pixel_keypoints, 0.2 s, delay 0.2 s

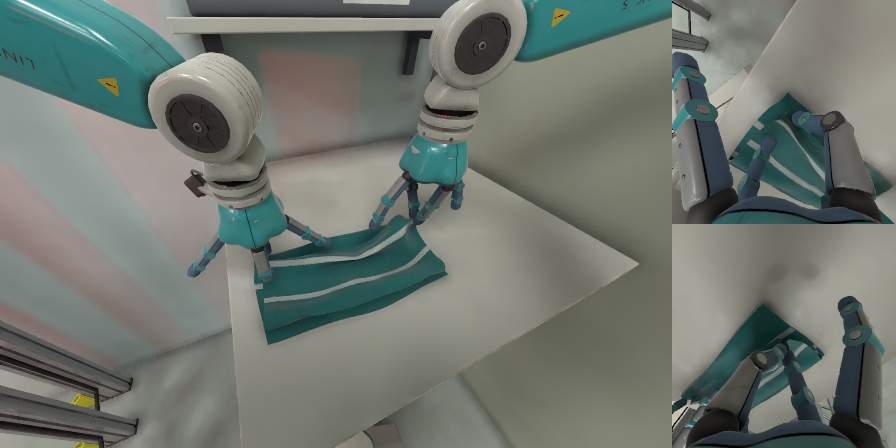R 130 -16 358, 0 74 67, 33 63 -70, 0, tips 0 -5 125, 76 0 121, 0 5 127, -75 0 122. L -104 54 337, -2 70 71, -29 -69 67, 29, tips 0 21 123, 96 0 108, 0 -21 123, -93 0 111. Base. Head -6 42. Camera 296, 0 -74 -67

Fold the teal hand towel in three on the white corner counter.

R602373500t500532474i500500500m500455459r500500500 L413471539431542524434576536t500499500i499500500m500501500r497500497 B500500500
